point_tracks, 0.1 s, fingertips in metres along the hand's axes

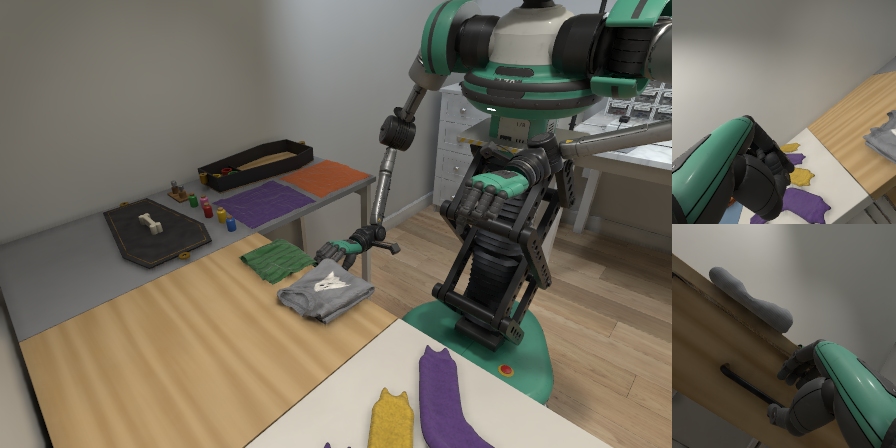R -16 146 1041, -50 83 -24, -41 -47 -78, 33, tips 15 23 124, 21 71 125, 4 71 125, -12 72 122, -28 74 109. L 227 9 699, -44 89 14, 71 25 66, 0, tips 21 -44 80, 17 -47 124, 6 -44 74, -10 -40 66, -23 -38 60. Base. Camera 1330, -5 -87 -50
0: (350.7, 239.6, 1.070)
1: (332.9, 280.6, 1.061)
2: (324.7, 273.5, 1.020)
3 thumb: (0.015, 0.023, 0.124)
4 index: (0.021, 0.071, 0.125)
5 middle: (0.004, 0.071, 0.125)
6 ring: (-0.012, 0.072, 0.122)
7 little: (-0.028, 0.074, 0.109)
10: (493.6, 167.6, 0.682)
11: (463.3, 229.0, 0.705)
12: (457.9, 226.4, 0.692)
13 thumb: (0.021, -0.044, 0.080)
14 index: (0.017, -0.047, 0.124)
15 middle: (0.006, -0.044, 0.074)
16 ring: (-0.010, -0.040, 0.066)
17 little: (-0.023, -0.038, 0.060)
base: (0.000, 0.000, 0.000)

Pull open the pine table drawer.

0: (349.0, 244.5, 1.065)
1: (331.0, 285.7, 1.058)
2: (322.4, 278.6, 1.016)
4 index: (0.021, 0.072, 0.125)
7 little: (-0.028, 0.075, 0.109)
10: (493.7, 167.5, 0.682)
11: (463.3, 229.0, 0.705)
12: (457.9, 226.3, 0.692)
14 index: (0.017, -0.048, 0.124)
15 middle: (0.006, -0.043, 0.075)
16 ring: (-0.010, -0.040, 0.067)
17 little: (-0.022, -0.039, 0.060)
